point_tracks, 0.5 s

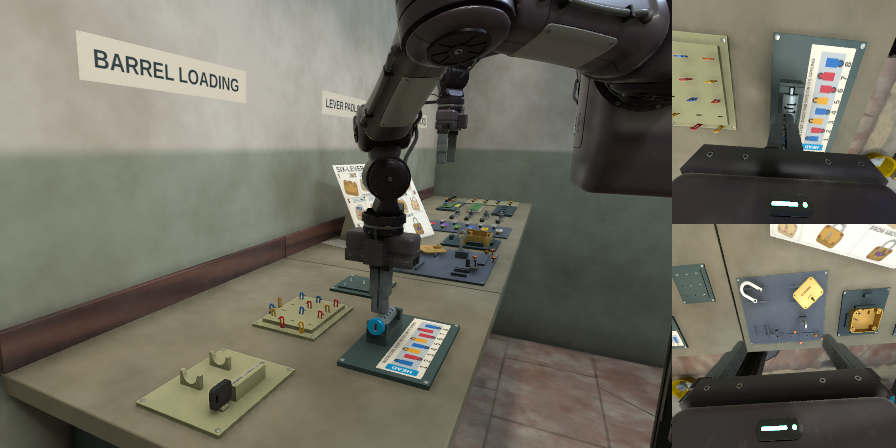R 293 -174 1146, -2 98 19, 43 -16 89, 110. L 72 132 707, -2 98 19, 90 10 -43, 2. Base. Camera 325, 3 -98 -19
0: (448.8, 110.6, 1.123)
1: (440.3, 157.9, 1.088)
2: (450.2, 156.8, 1.204)
10: (382.2, 231.7, 0.684)
11: (385.3, 304.8, 0.702)
12: (372.6, 302.3, 0.712)
base: (0.000, 0.000, 0.000)

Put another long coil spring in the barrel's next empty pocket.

0: (448.8, 110.6, 1.123)
1: (440.2, 157.9, 1.088)
2: (450.1, 156.8, 1.204)
10: (382.2, 231.5, 0.684)
11: (389.8, 305.5, 0.698)
12: (368.3, 301.3, 0.714)
